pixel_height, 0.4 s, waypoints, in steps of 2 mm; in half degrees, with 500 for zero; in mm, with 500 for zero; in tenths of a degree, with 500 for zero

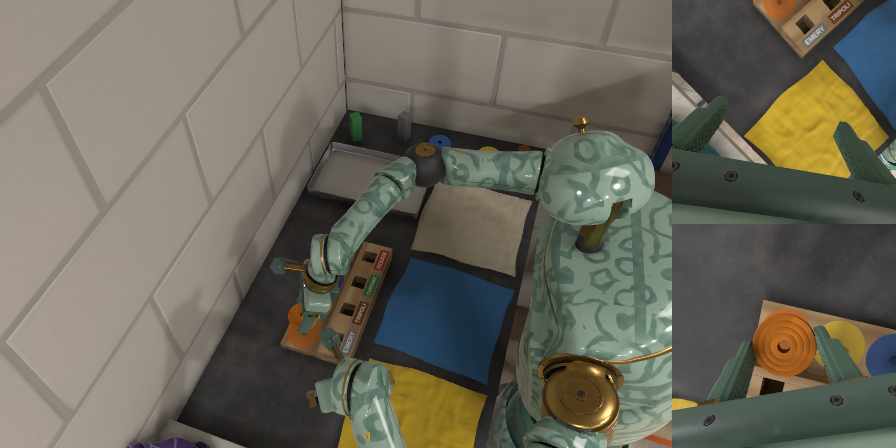R -127 1098 677, -34 94 -3, -8 0 100, 61. L -31 978 452, -11 90 42, 97 1 25, 110. Base. Camera 1987, -4 77 64, 100 5 0

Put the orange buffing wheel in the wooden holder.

R302315443500500500497 L347388504 B500500500
